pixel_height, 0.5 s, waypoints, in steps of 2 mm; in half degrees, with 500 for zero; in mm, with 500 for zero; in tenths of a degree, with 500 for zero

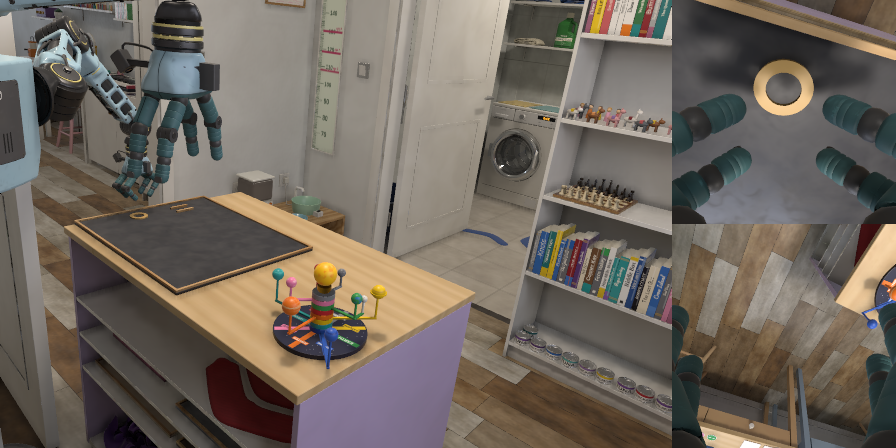R -186 184 682, 0 100 0, 29 0 96, 112, tips 19 -66 131, 19 66 131, -19 66 131, -19 -66 131. L -549 555 1557, 0 100 0, 47 0 88, 39, tips 19 28 112, 19 -28 112, -19 -28 112, -19 28 112. Base. Camera 1400, 3 35 94, 100 -9 0

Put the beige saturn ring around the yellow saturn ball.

R177157609 L138218390500500500501t500501500i500500500m500500500r500500500 B500500500
